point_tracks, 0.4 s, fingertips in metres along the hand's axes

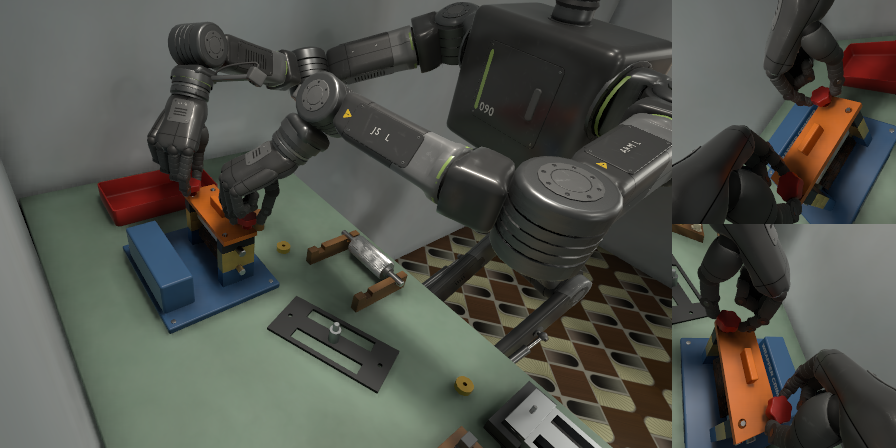R -246 -70 710, -14 78 60, -10 60 -80, 13, tips 16 27 124, 15 68 125, 6 44 70, -10 40 62, -21 39 56. L -141 -11 658, -15 79 60, 97 -2 26, 14, tips 14 -26 124, 16 -66 125, 7 -43 69, -10 -41 61, -21 -40 55. Base. Camera 544, 14 -79 -60
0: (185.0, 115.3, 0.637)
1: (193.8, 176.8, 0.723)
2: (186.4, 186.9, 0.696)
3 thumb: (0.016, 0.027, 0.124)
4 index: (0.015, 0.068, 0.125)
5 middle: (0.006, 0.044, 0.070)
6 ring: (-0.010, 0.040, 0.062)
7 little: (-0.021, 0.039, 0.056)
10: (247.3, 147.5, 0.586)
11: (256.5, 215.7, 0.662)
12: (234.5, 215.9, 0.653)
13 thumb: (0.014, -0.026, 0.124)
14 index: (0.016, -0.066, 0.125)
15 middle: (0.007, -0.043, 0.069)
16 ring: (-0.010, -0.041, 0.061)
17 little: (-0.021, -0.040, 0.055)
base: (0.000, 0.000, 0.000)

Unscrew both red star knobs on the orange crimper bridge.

0: (184.1, 115.3, 0.638)
1: (187.1, 179.2, 0.715)
2: (191.6, 185.1, 0.703)
3 thumb: (0.017, 0.048, 0.118)
4 index: (0.018, 0.048, 0.119)
5 middle: (0.006, 0.043, 0.065)
6 ring: (-0.010, 0.041, 0.057)
7 little: (-0.021, 0.040, 0.053)
10: (247.1, 146.4, 0.587)
11: (249.9, 212.3, 0.665)
12: (240.5, 217.5, 0.651)
13 thumb: (0.018, -0.046, 0.118)
14 index: (0.019, -0.045, 0.118)
15 middle: (0.007, -0.043, 0.064)
16 ring: (-0.010, -0.041, 0.057)
17 little: (-0.021, -0.041, 0.052)
